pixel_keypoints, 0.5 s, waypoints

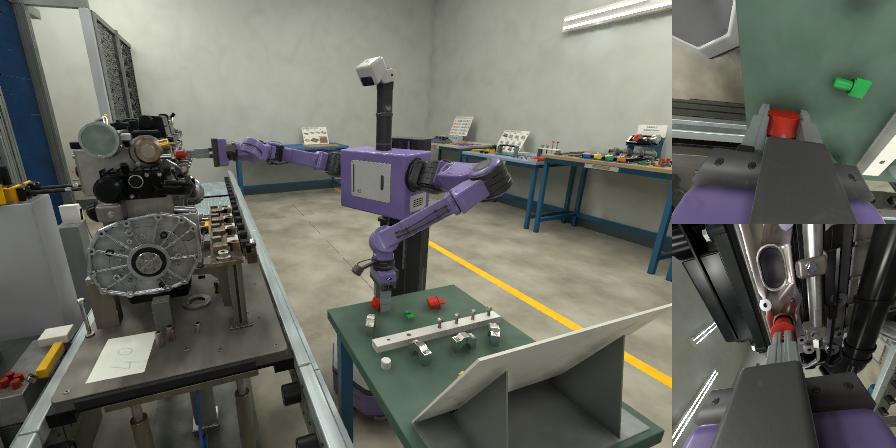R -499 -240 1207, -94 12 -31, 2 95 30, 3. L 142 247 1095, 1 95 30, 25 29 -92, 41. Base. Camera 587, -2 -95 -30

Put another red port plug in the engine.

R388391502352391504353397501 L544565499547623504541612495 B500500501
